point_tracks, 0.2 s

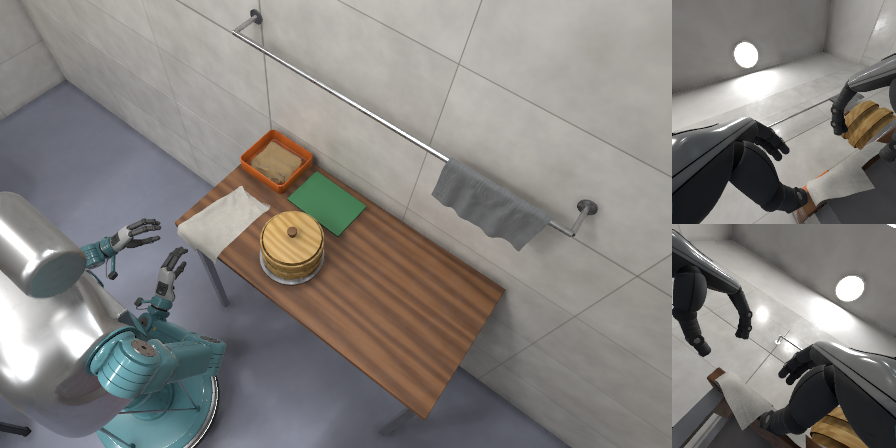R -492 109 1484, 36 -62 70, 16 -70 -70, 54, tips 15 13 125, 22 81 126, 4 81 126. L -583 28 1502, 87 -15 47, -31 57 76, 53, tips 15 -13 124, 21 -81 126, 4 -81 126. Base. Camera 1372, 6 -50 -87
0: (157.9, 283.7, 1.399)
1: (182.1, 264.4, 1.509)
2: (180.5, 249.6, 1.458)
3: (0.015, 0.013, 0.125)
4: (0.022, 0.081, 0.126)
5: (0.004, 0.081, 0.126)
10: (114.7, 237.8, 1.446)
11: (155.0, 237.7, 1.530)
12: (155.2, 225.2, 1.474)
13: (0.015, -0.013, 0.124)
14: (0.021, -0.081, 0.126)
15: (0.004, -0.081, 0.126)
base: (0.000, 0.000, 0.000)

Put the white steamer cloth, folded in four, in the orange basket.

0: (157.6, 279.9, 1.381)
1: (181.3, 262.4, 1.495)
2: (180.3, 246.3, 1.446)
3: (0.016, 0.012, 0.125)
4: (0.021, 0.081, 0.126)
5: (0.004, 0.080, 0.126)
15: (0.004, -0.082, 0.126)
